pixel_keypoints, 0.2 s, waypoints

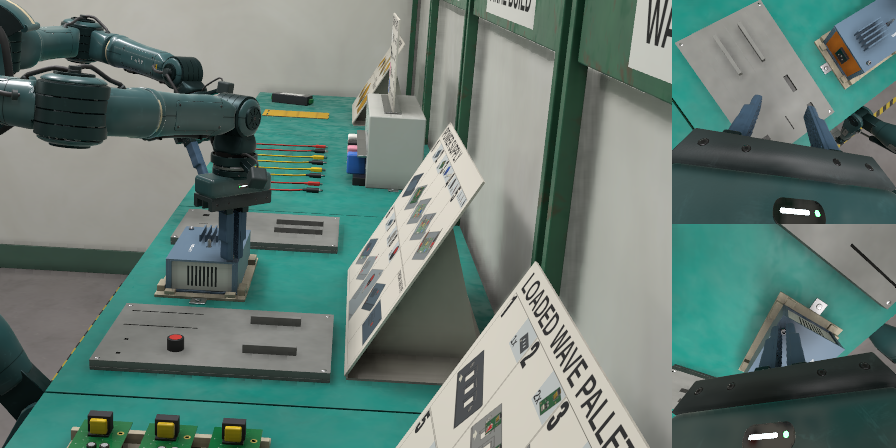R -159 40 1437, -5 96 27, -74 14 -66, 8. L -219 -97 1759, 35 92 -17, -72 15 -67, 60. Base. Camera 508, 5 -96 -27

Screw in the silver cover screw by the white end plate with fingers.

R399424500403538495390538505 L362335500
